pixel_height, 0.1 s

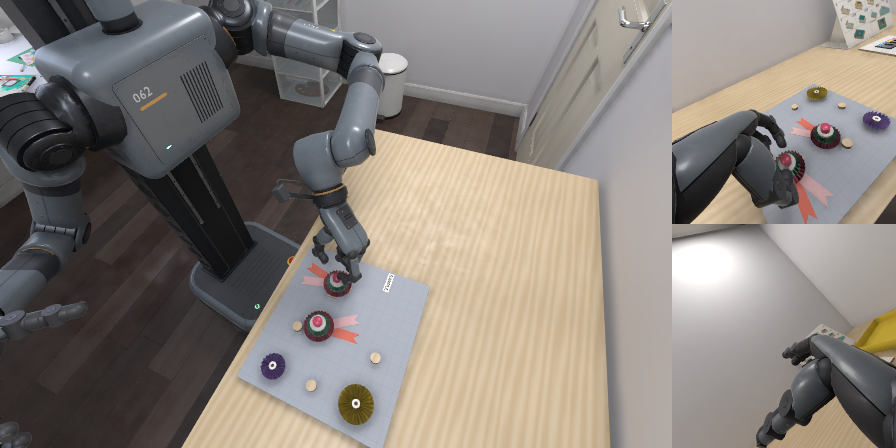R -316 316 73, 100 3 7, 8 -27 -96, 96, tips 17 -13 122, 29 106 124, 6 107 125, -18 107 121. L -33 543 285, -28 93 -24, -77 -7 63, 18, tips 17 -22 107, 26 -70 109, 6 -43 71, -13 -40 63. Camera 602, -4 81 59, 100 5 0

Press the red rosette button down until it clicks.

R036359286 L329265054500500500499t500499500i500500500m500499503r500500503
